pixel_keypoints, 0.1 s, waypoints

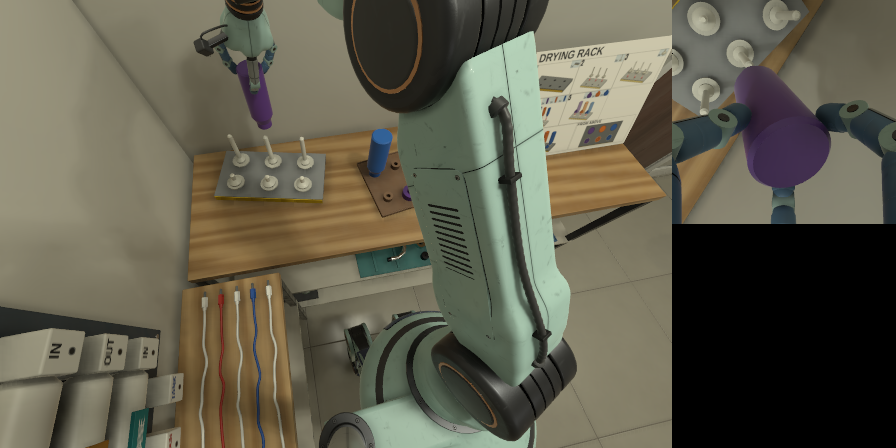R -184 -324 588, -23 22 95, -24 -96 17, 50, tips 0 -34 146, 29 17 146, -29 16 147. Base. Head -14 64. Camera 1507, 0 -44 -90

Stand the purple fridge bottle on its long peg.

R381207517393297516388264511t500516494i480490492m521488491 B500500500 E500497
